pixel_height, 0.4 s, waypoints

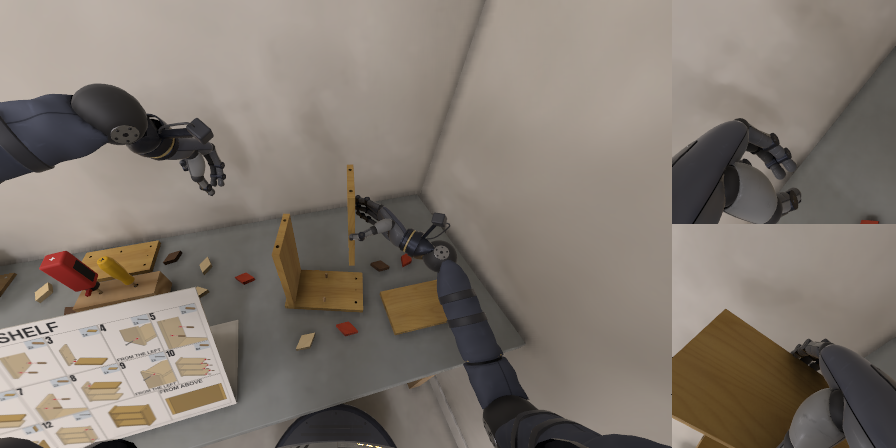R 41 438 420, -100 0 0, 0 0 100, 96, tips 14 -12 121, 21 118 116, 3 118 116, -13 118 114, -28 111 97. L -270 332 420, 0 100 -1, -9 -1 -100, 16, tips 15 -32 124, 24 -62 125, 6 -62 125, -10 -40 66, -22 -39 59. Base. Head 0 47. Camera 669, 0 74 68, 100 0 0

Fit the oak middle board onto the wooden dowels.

R351219236501500500500t504523504i500486505m501495501r501498501l499502498 L210185342501500500499t500500500i500500500m500499500r500500500l500500500 B427500500
